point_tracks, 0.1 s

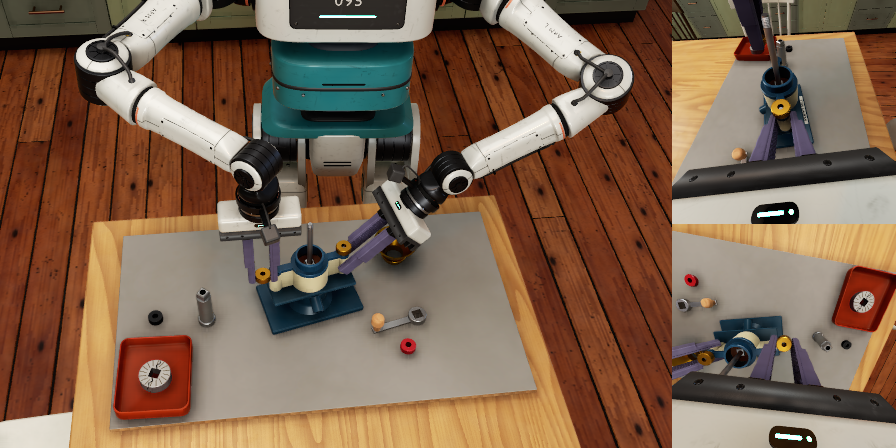R -126 85 1370, -3 66 75, -99 7 -11, 26. L 14 68 1471, -73 61 31, -33 -72 61, 22. Base. Camera 1254, 3 -66 -75
0: (259.1, 226.2, 1.280)
1: (275.1, 271.3, 1.372)
2: (248.4, 273.4, 1.367)
10: (391.4, 220.0, 1.433)
11: (338.8, 251.1, 1.484)
12: (346.6, 268.2, 1.458)
base: (0.000, 0.000, 0.000)

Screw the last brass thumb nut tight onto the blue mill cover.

0: (267.8, 214.5, 1.293)
1: (275.6, 258.9, 1.386)
2: (264.5, 262.3, 1.381)
10: (391.7, 220.2, 1.433)
11: (341.0, 255.8, 1.477)
12: (344.7, 263.9, 1.465)
